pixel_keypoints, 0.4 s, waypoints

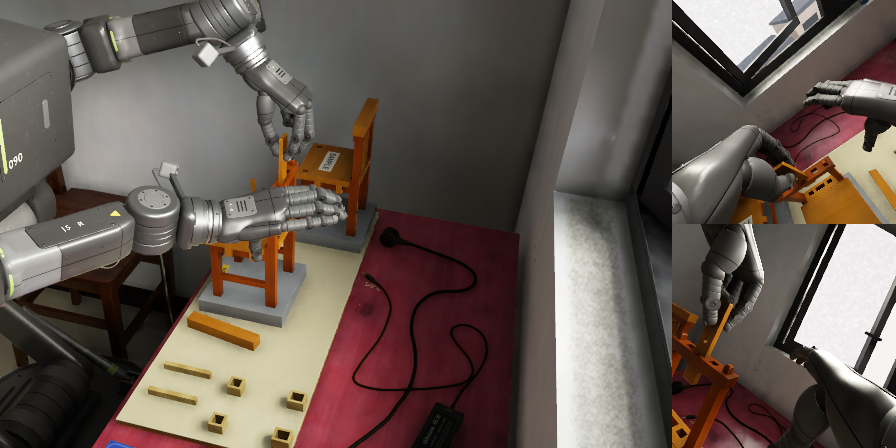R -55 12 1028, 56 43 71, 79 -53 -30, 96, tips 15 -29 113, 21 122 113, 4 123 114, -13 123 111, -28 118 91. L -82 -116 1090, -5 84 55, -96 -19 19, 4, tips 15 -37 125, 23 -56 125, 7 -55 125, -10 -41 65, -21 -39 59. Base. Camera 841, 5 -82 -57

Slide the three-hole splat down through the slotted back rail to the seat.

R410455500t500500499i500500500m500500500r500500500l500501499 L447311518441413516452417517t500497500i500501500m500501500r500500500l500500500
